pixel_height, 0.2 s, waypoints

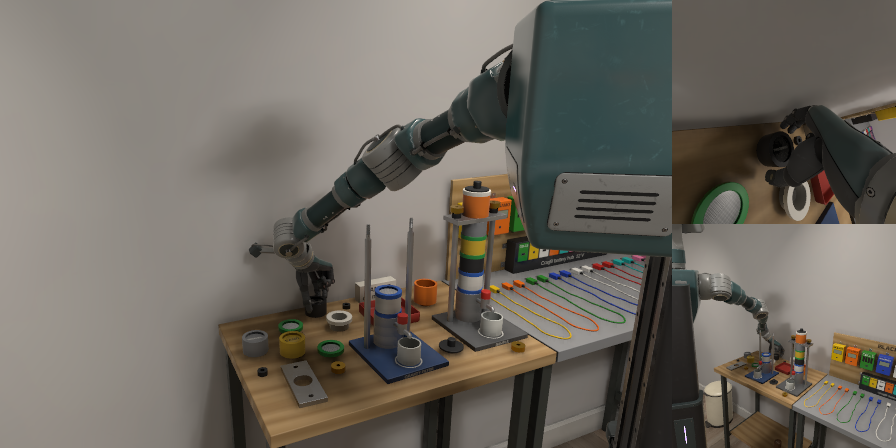R -56 556 1179, 18 98 -7, 31 1 95, 71, tips 15 4 124, 24 90 125, 6 90 125, -10 40 66, -22 39 59. Base. Camera 595, 0 29 96, 100 1 0

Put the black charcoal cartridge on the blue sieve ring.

R315301035500500500500t500500500i500500500m500500500r500500500l500500500 B500500500
